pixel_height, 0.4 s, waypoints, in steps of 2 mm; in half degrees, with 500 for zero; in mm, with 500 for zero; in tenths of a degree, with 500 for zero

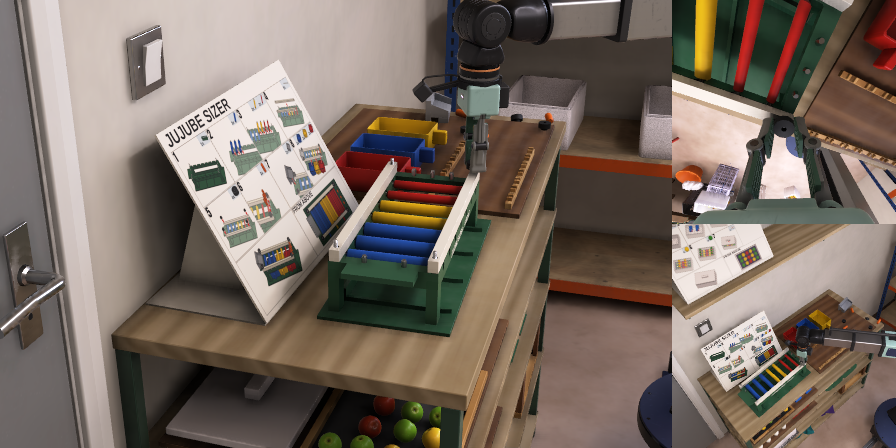R 225 552 1500, 0 100 0, -12 0 99, 25. Base. Camera 1526, 0 41 91, 100 1 0

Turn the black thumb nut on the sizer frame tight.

R473159486501625500475 B500500500
